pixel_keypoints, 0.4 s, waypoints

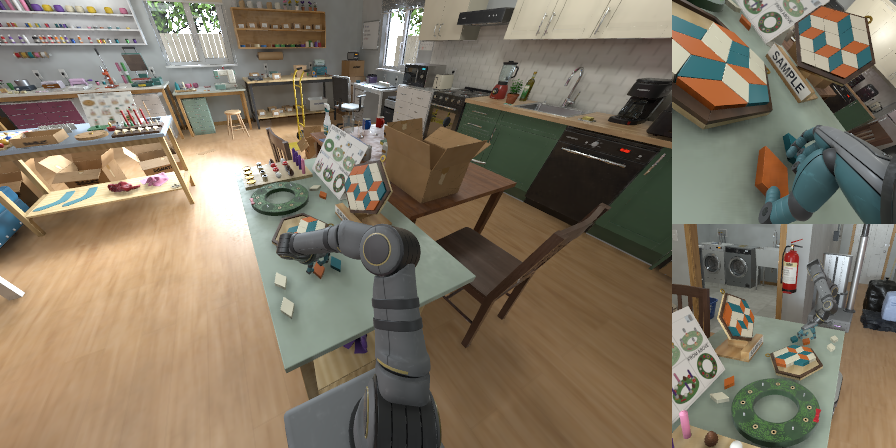R -62 156 805, 0 78 63, 72 -43 54, 27, tips 13 12 91, 13 67 92, 6 37 62. Base. Camera 1449, 0 -78 -63

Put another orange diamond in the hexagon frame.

R480531506476573502488560509t500499500i500500500m500500500 B500500500
